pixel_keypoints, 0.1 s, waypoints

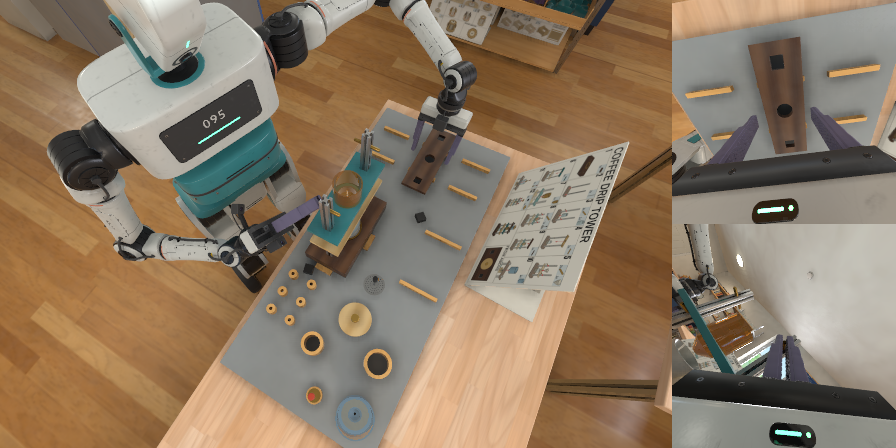R -43 -42 715, 78 -42 -47, -38 28 -88, 7. L 292 -220 1064, -4 53 84, 87 44 -24, 98. Base. Camera 970, -5 -40 -91

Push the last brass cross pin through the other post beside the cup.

R438504500484464516473473483 L605346501611403500576381500 B500500500
